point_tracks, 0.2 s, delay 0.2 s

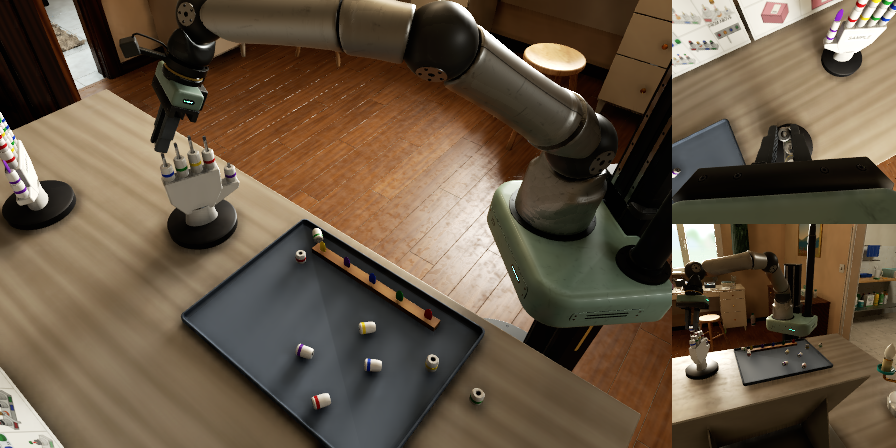R -302 -142 863, -44 77 45, -47 -63 62, 18. Base. Camera 743, 1 -70 -71
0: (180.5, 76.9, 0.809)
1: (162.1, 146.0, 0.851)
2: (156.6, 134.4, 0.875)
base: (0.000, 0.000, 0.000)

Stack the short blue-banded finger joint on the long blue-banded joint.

0: (178.9, 75.8, 0.813)
1: (159.2, 141.9, 0.861)
2: (156.3, 135.7, 0.873)
